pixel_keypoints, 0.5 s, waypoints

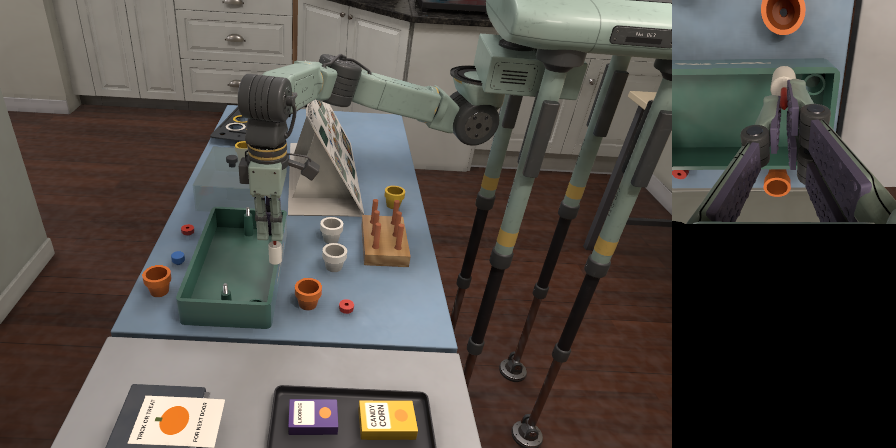R -118 10 936, -4 83 56, -3 56 -83, 4. Base. Camera 710, 5 -83 -55

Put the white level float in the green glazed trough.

R412452469416535469414544473
